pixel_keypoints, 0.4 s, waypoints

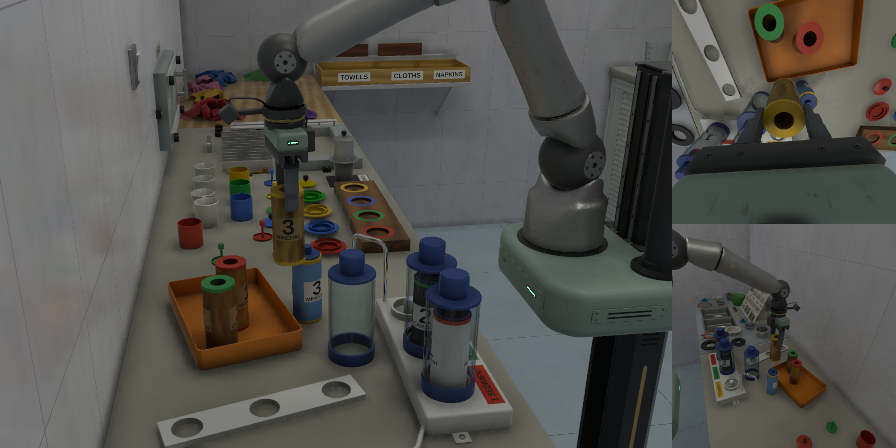R -79 -43 1195, 1 93 37, -28 -35 89, 53. Base. Camera 660, 0 -93 -37

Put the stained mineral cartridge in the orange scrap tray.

R426445516426559518431535513 B500500500
